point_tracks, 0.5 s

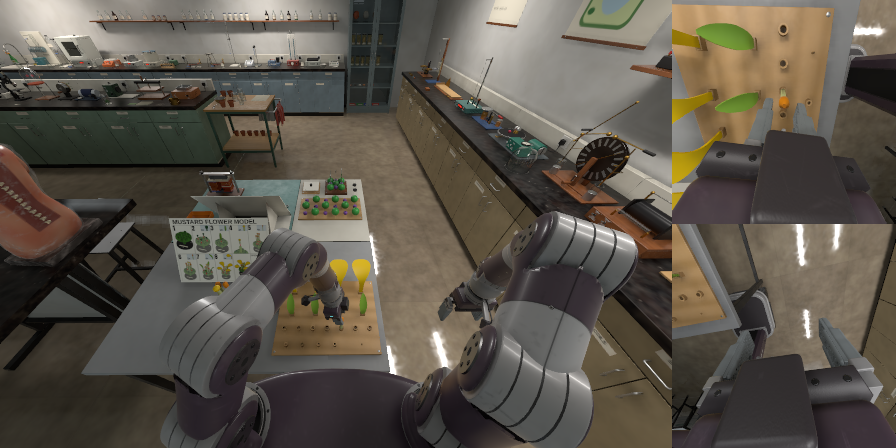R 374 276 681, 0 71 70, 100 0 0, 94. L 14 328 795, 20 72 66, -17 69 -70, 32. Base. Camera 903, 0 -71 -70
0: (475.2, 294.2, 0.597)
1: (439.2, 313.7, 0.681)
2: (476.6, 313.6, 0.681)
10: (331.8, 298.4, 0.716)
11: (337.7, 322.5, 0.777)
12: (340.0, 308.3, 0.814)
base: (0.000, 0.000, 0.000)

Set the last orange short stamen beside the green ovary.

0: (475.1, 294.3, 0.597)
1: (439.1, 313.7, 0.681)
2: (476.6, 313.6, 0.681)
10: (332.1, 302.6, 0.736)
11: (337.8, 325.9, 0.797)
12: (340.0, 311.8, 0.834)
